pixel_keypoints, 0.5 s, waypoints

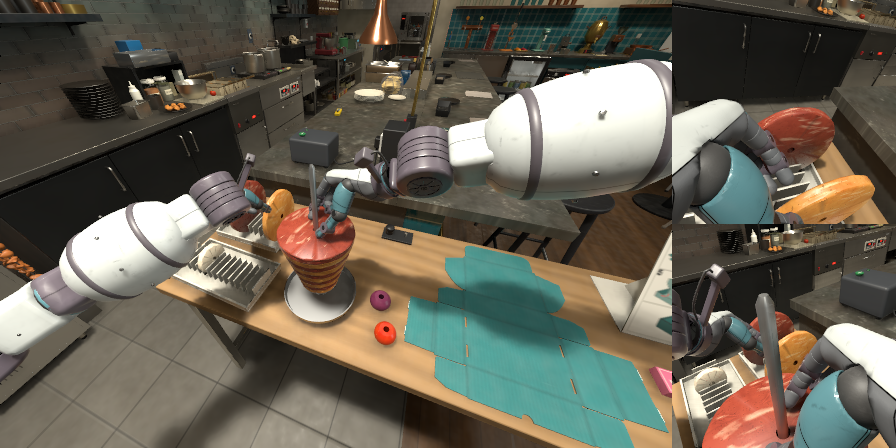R -40 -5 520, -54 74 40, -33 -62 71, 24, tips 21 28 153, 22 89 154, 9 55 92. L -228 -50 702, 39 18 90, 88 21 -42, 30, tips 21 -33 153, 30 -83 155, 6 -83 154. Base. Head 6 41. Camera 623, 0 -75 -66

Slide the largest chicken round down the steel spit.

R522406472494488470486467480t500496501i500503501m500499501 L397461546435480537421474541t500500500i500500500m500499501 B500500500 E501500
